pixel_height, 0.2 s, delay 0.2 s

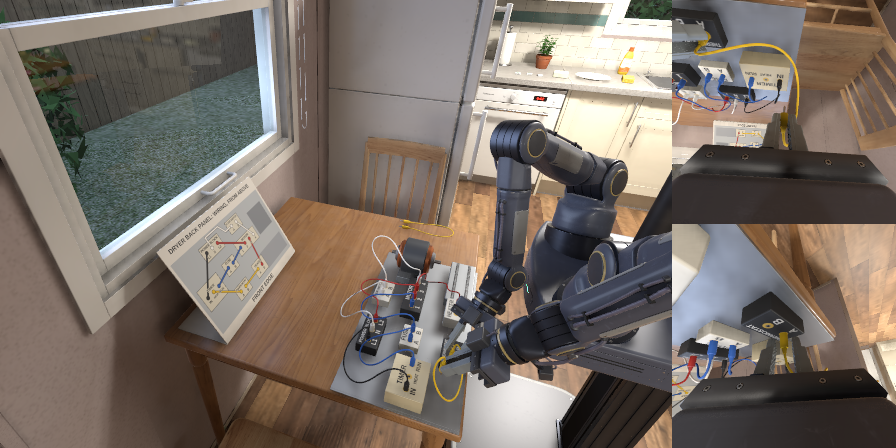R 303 781 617, -54 73 -42, 62 0 -78, 22. L 232 652 476, -60 77 23, -36 0 -93, 11. Base. Camera 837, 1 56 83, 100 -2 0

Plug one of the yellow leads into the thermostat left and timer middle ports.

R464325099501503498500 L428350171500500500489 B500500500
